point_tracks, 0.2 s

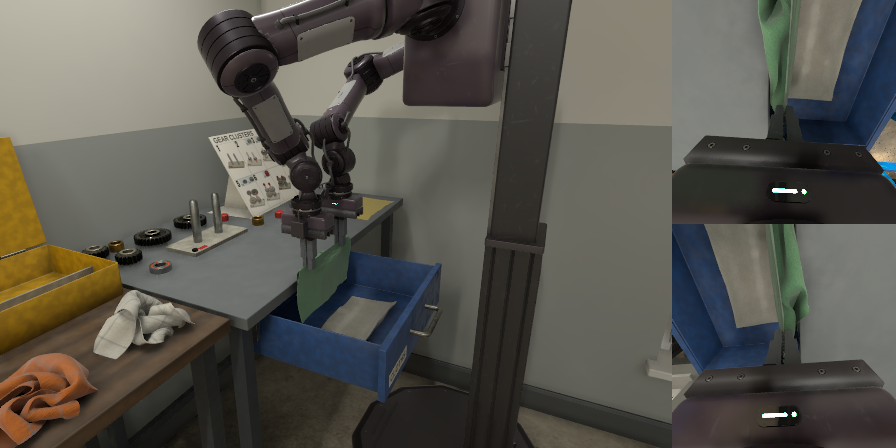R 11 43 1096, 2 95 32, -89 -13 44, 2. L -61 90 961, 2 95 32, 89 13 -44, 2. Base. Camera 1237, -1 -95 -32
0: (338.4, 195.1, 1.058)
1: (342.9, 240.3, 1.092)
2: (335.4, 239.0, 1.101)
10: (306.2, 212.2, 0.923)
11: (312.5, 263.3, 0.956)
12: (304.2, 261.6, 0.966)
base: (0.000, 0.000, 0.000)

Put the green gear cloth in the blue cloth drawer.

0: (338.7, 202.0, 1.063)
1: (342.7, 246.7, 1.097)
2: (335.9, 245.5, 1.106)
10: (306.5, 220.1, 0.928)
11: (312.1, 270.5, 0.962)
12: (304.6, 268.9, 0.971)
